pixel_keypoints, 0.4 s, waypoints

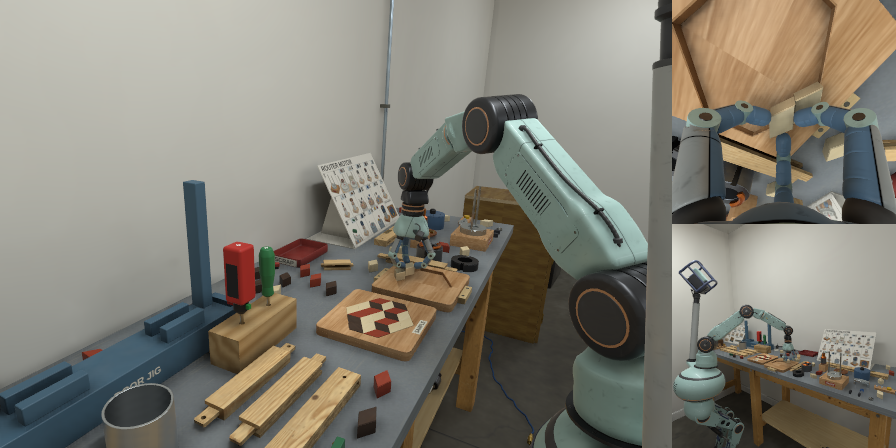R 199 118 1183, -3 97 26, -89 -15 43, 27, tips 0 -24 132, 18 10 132, -18 9 132. Base. Camera 487, 2 -96 -29

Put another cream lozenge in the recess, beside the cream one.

R574502500577566502563563499t500502499i499498499m501498499
